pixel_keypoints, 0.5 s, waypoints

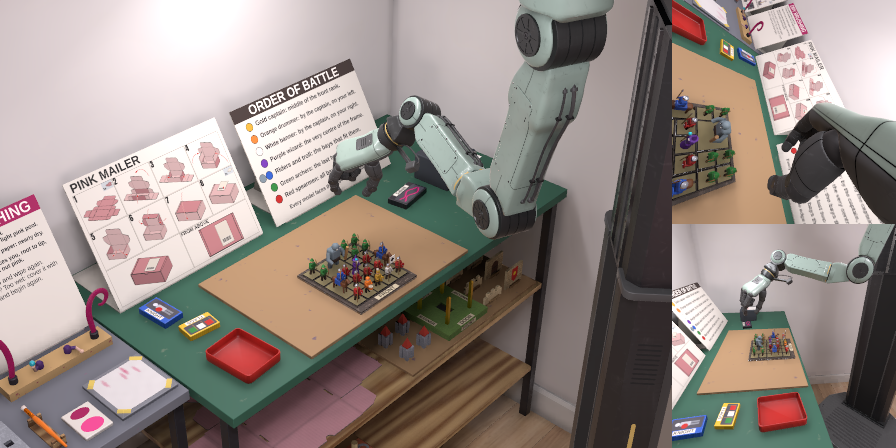R 37 -77 2288, -7 62 78, -100 -6 -4, 27, tips 19 25 148, 20 89 150, 8 52 89, -14 49 79. Base. Camera 1370, -1 -83 -55

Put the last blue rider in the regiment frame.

done
